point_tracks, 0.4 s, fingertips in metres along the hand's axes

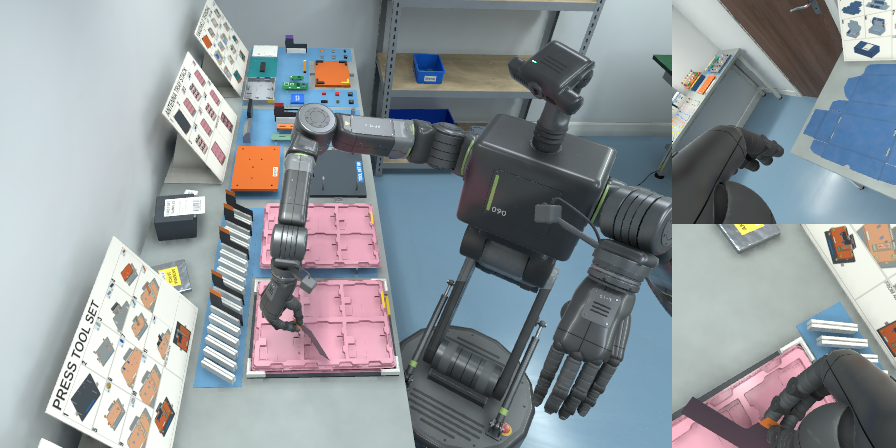R -90 224 1195, 41 59 69, -79 62 -6, 0, tips 15 41 124, 24 52 126, 6 52 125, -10 42 56, -22 42 51. L 293 191 709, -4 74 67, 53 -56 64, 96, tips 15 12 123, 21 -106 124, 4 -106 125, -13 -107 122, -28 -104 102. Base. Camera 1095, 4 -74 -67
0: (268.4, 296.1, 1.111)
1: (298.5, 319.6, 1.195)
2: (291.5, 325.2, 1.194)
3 thumb: (0.015, 0.041, 0.124)
4 index: (0.024, 0.052, 0.126)
5 middle: (0.006, 0.052, 0.125)
6 ring: (-0.010, 0.042, 0.056)
7 little: (-0.022, 0.042, 0.051)
10: (586.0, 309.4, 0.628)
11: (565.1, 335.6, 0.746)
12: (542.0, 399.2, 0.672)
13 thumb: (0.015, 0.012, 0.123)
14 index: (0.021, -0.106, 0.124)
15 middle: (0.004, -0.106, 0.125)
16 ring: (-0.013, -0.107, 0.122)
17 little: (-0.028, -0.104, 0.102)
base: (0.000, 0.000, 0.000)

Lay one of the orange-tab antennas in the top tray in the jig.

0: (305.2, 290.7, 1.171)
1: (344.6, 310.9, 1.232)
2: (338.3, 315.4, 1.239)
3 thumb: (0.016, 0.053, 0.119)
4 index: (0.023, 0.046, 0.123)
5 middle: (0.006, 0.047, 0.123)
6 ring: (-0.010, 0.042, 0.057)
7 little: (-0.021, 0.041, 0.051)
10: (585.9, 309.7, 0.628)
11: (565.0, 335.8, 0.746)
12: (541.9, 399.4, 0.672)
